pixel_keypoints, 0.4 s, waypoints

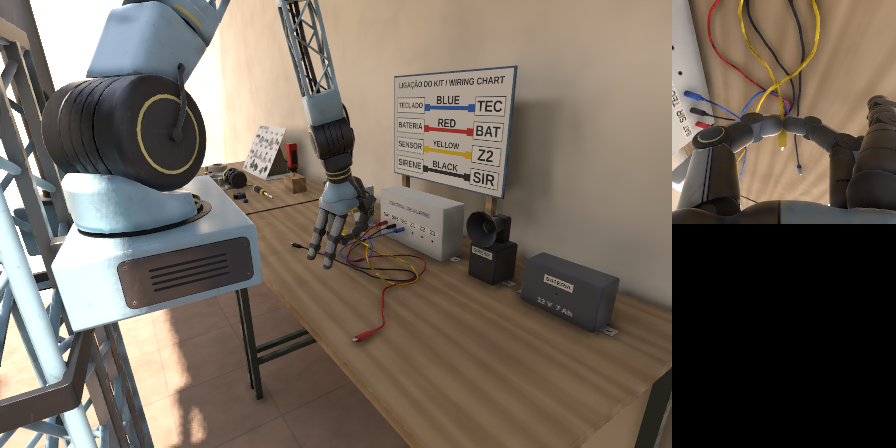R 44 36 979, 20 82 53, -74 48 -47, 0, tips 0 -13 157, 30 111 167, 0 8 160, -30 115 165. Camera 451, -5 -94 -34

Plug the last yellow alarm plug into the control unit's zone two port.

R517458502531513501523517508t500508496i500497502m500486491r500500500
